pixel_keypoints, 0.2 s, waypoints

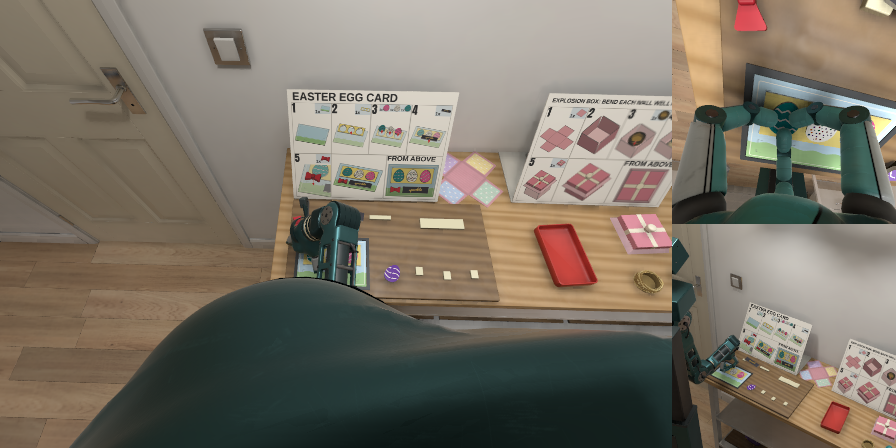R -59 81 859, 0 47 89, 95 27 -14, 16, tips 0 -17 135, 13 8 135, -14 8 135. Base. Camera 811, 0 -47 -88

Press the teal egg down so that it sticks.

R474515504470542504485549503t500500502i504502503m497502503 B500500500
